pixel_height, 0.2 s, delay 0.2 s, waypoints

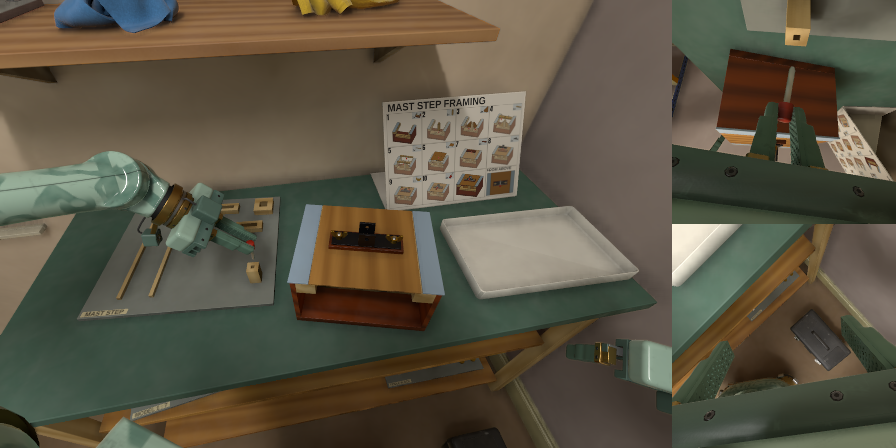R 413 449 146, 14 91 40, 94 0 -34, 110. L -163 413 350, 70 72 6, 3 -11 99, 14. Base. Head 20 46. Camera 552, 0 72 69, 100 0 0

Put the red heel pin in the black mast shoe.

R620366103499500500500 L265235183527531529486 B500500500 E498500
